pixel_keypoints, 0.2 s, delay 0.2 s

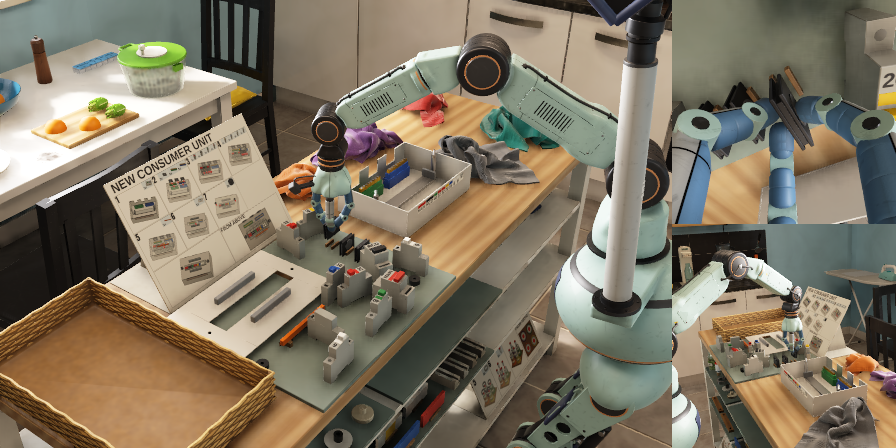R -9 -3 1846, 1 84 54, 10 -54 84, 10, tips 0 -12 146, 13 10 147, -10 4 144. Base. Camera 1074, 0 -84 -54

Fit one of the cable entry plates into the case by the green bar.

R501381511501451515503444510t500506497i491490494m503503499 B500500500
